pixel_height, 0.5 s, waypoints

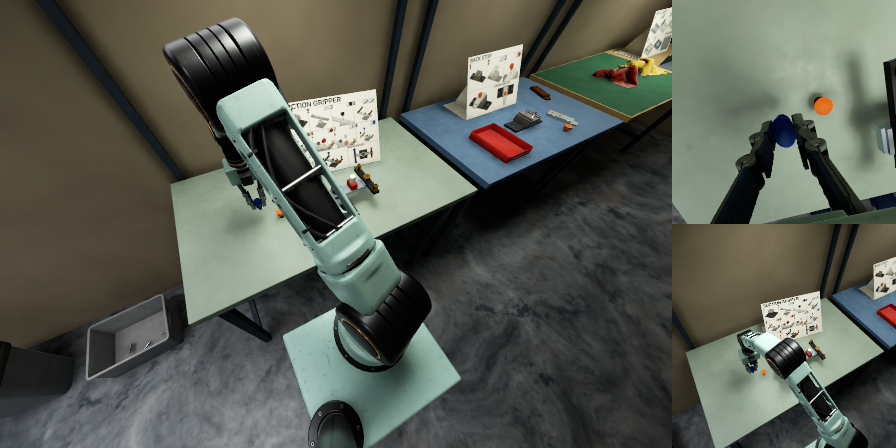R -279 606 520, 0 100 0, 91 0 41, 24. Base. Head -27 55. Camera 719, 0 82 57, 100 0 0

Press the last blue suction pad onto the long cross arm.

R281174178500500499476 B500500500 E500500
